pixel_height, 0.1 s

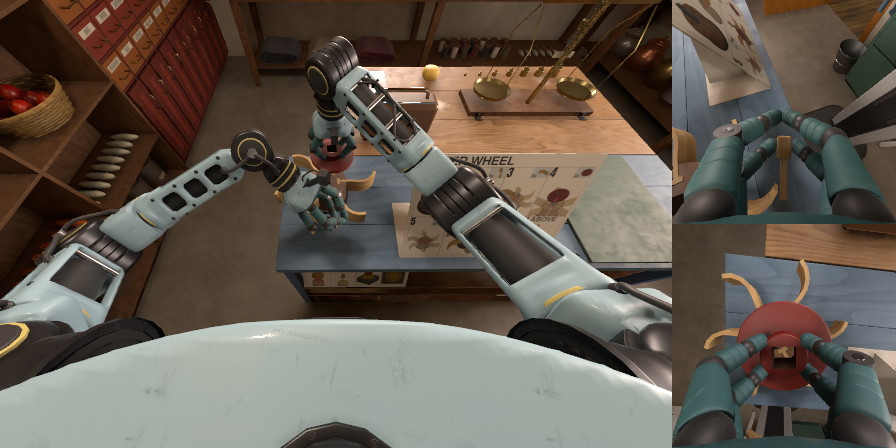R -10 424 440, -1 98 20, 99 -1 11, 32, tips 18 -24 130, 19 24 130, -19 24 130, -19 -24 131. L 1 443 243, 66 71 -25, -34 0 -94, 0, tips 19 4 130, 19 -9 130, -19 -14 131, -19 15 131. Base. Camera 632, 0 89 46, 100 0 0

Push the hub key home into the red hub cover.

R324157183492503500485t499522493i504465483m504465483r504534484 L335219190t500498499i500503498m500505498r500495498 B500500500
